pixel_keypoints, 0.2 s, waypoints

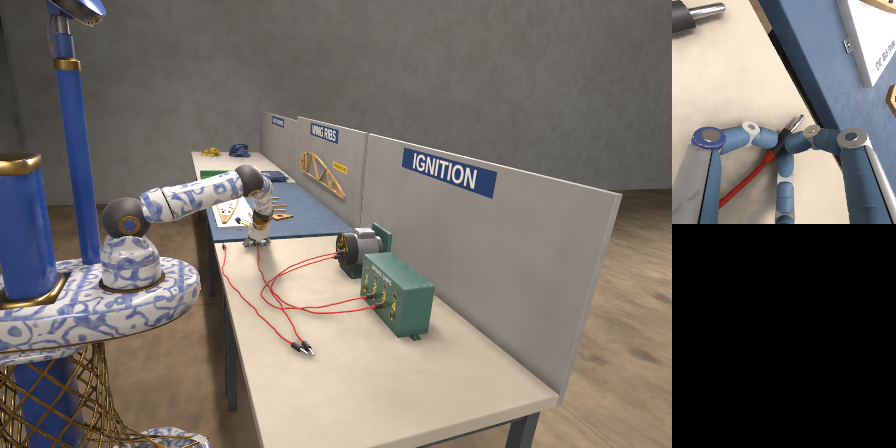R -346 81 1704, -29 52 80, 69 -46 56, 11, tips 0 -16 132, 9 5 128, -12 9 132. Base. Camera 625, 7 -95 -30

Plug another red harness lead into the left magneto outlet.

R425487481421511486425508481t500506497i499500502m507493495 B500500500
